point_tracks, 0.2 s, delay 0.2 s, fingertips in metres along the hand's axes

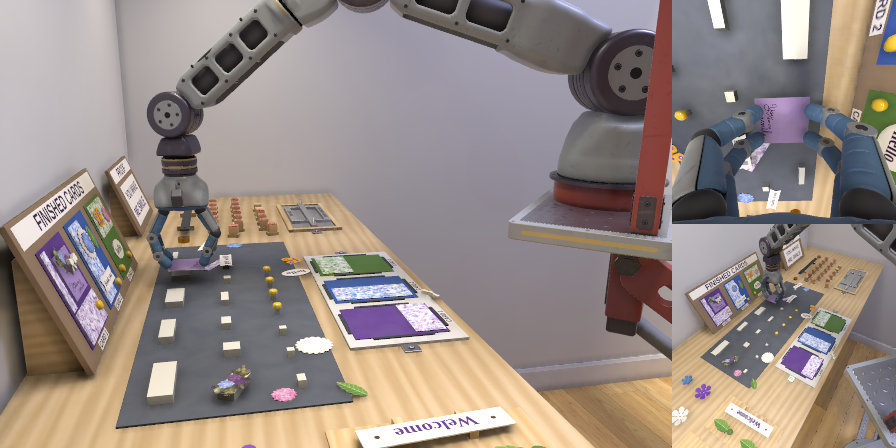R -268 59 1032, 1 97 24, -98 5 -19, 45, tips 18 -30 146, 18 31 146, -18 31 146, -18 -33 147. Base. Camera 351, 0 -97 -24
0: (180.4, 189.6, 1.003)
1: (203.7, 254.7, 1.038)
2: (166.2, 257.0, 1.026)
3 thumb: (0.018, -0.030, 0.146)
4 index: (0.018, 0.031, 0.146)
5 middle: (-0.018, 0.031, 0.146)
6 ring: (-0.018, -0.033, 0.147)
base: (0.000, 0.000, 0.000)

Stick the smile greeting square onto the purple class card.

0: (221.8, 190.6, 0.958)
1: (240.5, 258.8, 0.991)
2: (210.6, 260.7, 0.982)
3 thumb: (0.018, -0.026, 0.146)
4 index: (0.018, 0.023, 0.145)
5 middle: (-0.018, 0.023, 0.145)
6 ring: (-0.018, -0.024, 0.145)
